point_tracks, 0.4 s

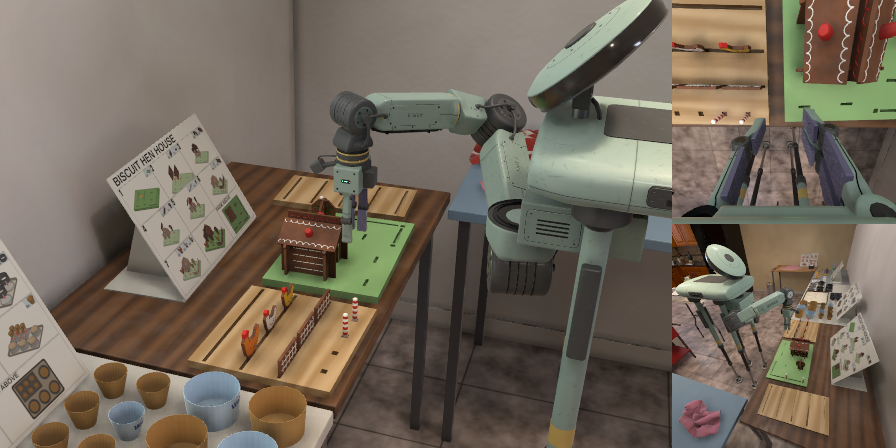R 32 8 1665, 0 89 46, 32 -43 84, 46. Base. Camera 926, 1 -89 -45
0: (351.5, 172.4, 1.610)
1: (345.7, 234.1, 1.637)
2: (355.7, 219.7, 1.693)
base: (0.000, 0.000, 0.000)

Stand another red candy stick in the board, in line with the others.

0: (347.4, 203.8, 1.531)
1: (341.3, 268.3, 1.557)
2: (352.3, 252.4, 1.613)
